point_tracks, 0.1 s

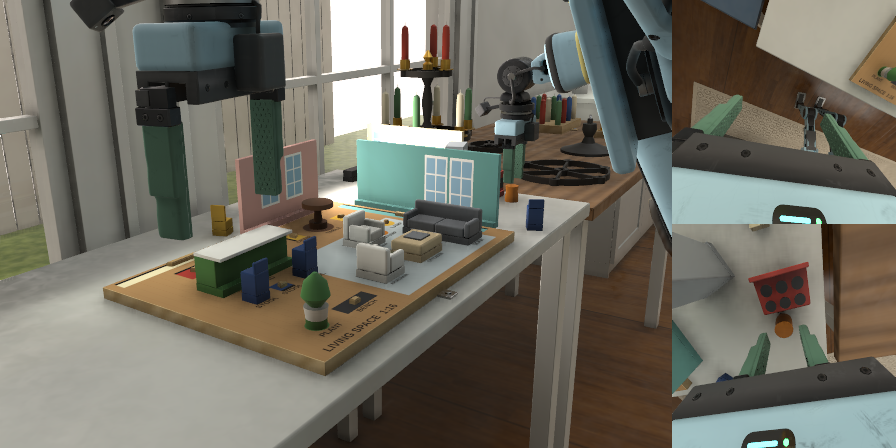R 378 -103 1431, 3 95 30, 58 -26 77, 42. L -79 -19 484, 2 96 29, 41 -28 87, 110. Base. Camera 393, -3 -95 -30
0: (515.6, 117.8, 1.395)
1: (507.2, 177.3, 1.407)
2: (518.2, 171.4, 1.454)
10: (212.4, 22.3, 0.449)
11: (269.7, 177.0, 0.541)
12: (168.9, 221.2, 0.427)
base: (0.000, 0.000, 0.000)

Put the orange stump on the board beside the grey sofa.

0: (515.0, 119.7, 1.396)
1: (506.6, 179.2, 1.408)
2: (517.6, 173.2, 1.456)
10: (212.3, 22.4, 0.449)
11: (269.6, 177.1, 0.541)
12: (168.8, 221.3, 0.427)
